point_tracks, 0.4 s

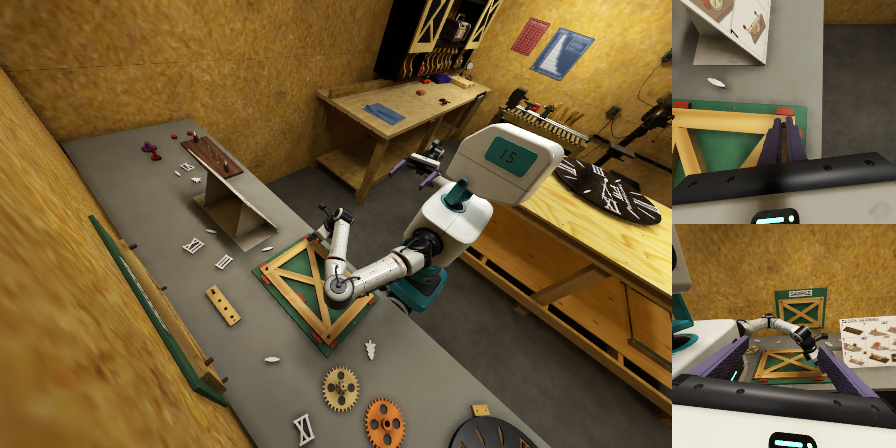R 288 -180 974, -67 58 -47, -74 -46 48, 128. L -117 63 1099, -57 34 75, 51 -58 64, 9. Base. Camera 930, 21 -64 -74
0: (419.5, 165.5, 1.031)
1: (421.6, 186.1, 0.939)
2: (389.6, 172.5, 1.010)
10: (323.4, 228.3, 1.009)
11: (311.5, 234.8, 1.108)
12: (307.9, 238.6, 1.090)
base: (0.000, 0.000, 0.000)

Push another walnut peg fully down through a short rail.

0: (419.3, 165.5, 1.031)
1: (421.3, 186.1, 0.939)
2: (389.4, 172.5, 1.010)
10: (323.0, 229.3, 1.014)
11: (312.2, 234.5, 1.119)
12: (306.5, 240.6, 1.090)
